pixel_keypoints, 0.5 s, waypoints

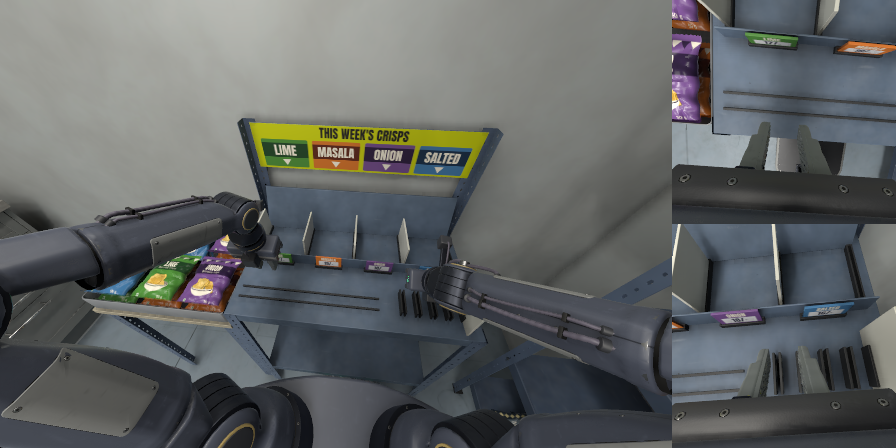R 227 145 608, 7 15 99, 99 8 -8, 30. L -186 109 603, 2 58 81, 99 8 -8, 30. Base. Camera 1543, 0 -71 -70

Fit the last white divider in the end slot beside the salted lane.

R673580466634601445653604445 L416524499439560500422558499
